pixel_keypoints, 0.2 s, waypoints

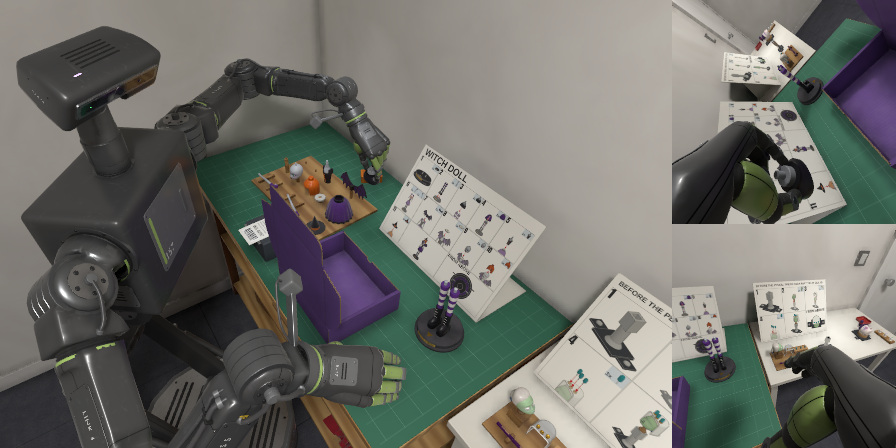R 33 210 667, 7 30 95, 99 7 -10, 96, tips 15 -12 123, 21 106 124, 4 106 125, -13 107 122, -28 104 102. L 97 -144 1181, 18 64 75, -56 -56 61, 18, tips 15 -24 124, 15 -70 125, 6 -45 63, -10 -43 56, -22 -42 51. Base. Camera 954, -1 -74 -68

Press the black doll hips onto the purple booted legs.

R518703500 L541382467543431466549438473t502483496i502517496m500500500r500500500l501501500 B500500500
